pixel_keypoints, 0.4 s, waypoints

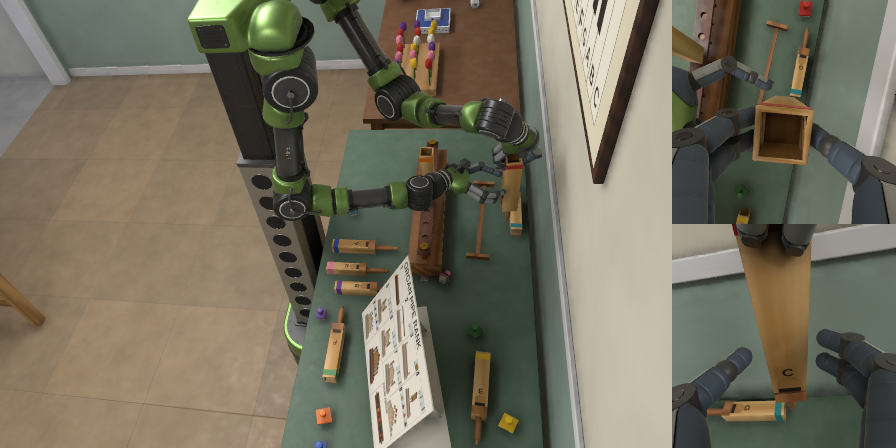R 453 -113 1597, 99 13 3, -9 81 -58, 57, tips 0 -37 145, 12 37 146, -12 36 146. L 473 -164 1515, 16 36 92, 99 -4 -16, 35, tips 0 25 144, 12 -27 146, -12 -27 146. Base. Camera 1481, -14 -64 -76

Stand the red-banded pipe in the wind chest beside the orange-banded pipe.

R609450457649453468654475461t500504500i500496500m500497500 L682373500684406501668406499t500471487i500526491m500526491 B500500500
